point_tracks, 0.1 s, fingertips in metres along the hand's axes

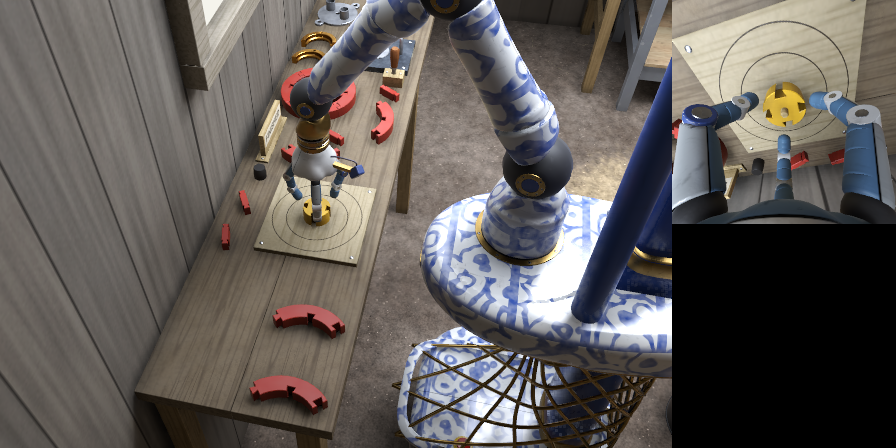R -39 -48 1370, 2 68 74, -84 41 -36, 66, tips 0 -41 146, 36 20 147, -35 21 147. Base. Camera 1047, -2 -67 -74
0: (313.1, 154.2, 1.281)
1: (333.5, 190.6, 1.385)
2: (297.1, 207.6, 1.354)
3 thumb: (0.000, -0.041, 0.146)
4 index: (0.036, 0.020, 0.147)
5 middle: (-0.035, 0.021, 0.147)
base: (0.000, 0.000, 0.000)

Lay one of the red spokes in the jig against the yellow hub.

0: (309.8, 152.3, 1.275)
1: (329.4, 189.7, 1.378)
2: (294.6, 204.8, 1.351)
3 thumb: (0.000, -0.036, 0.146)
4 index: (0.031, 0.017, 0.147)
5 middle: (-0.030, 0.018, 0.147)
